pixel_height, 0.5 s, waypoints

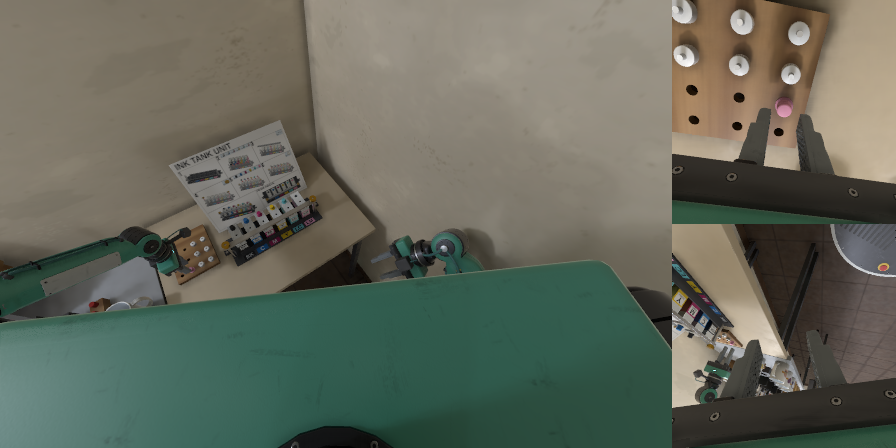R 132 642 212, -67 74 -3, 49 41 -77, 44. L -535 769 258, 1 100 -1, 56 -1 -83, 26. Base. Head -6 61. Camera 826, 0 87 49, 100 0 0

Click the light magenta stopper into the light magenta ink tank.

R379267184 L189268032 B500500500 E500500
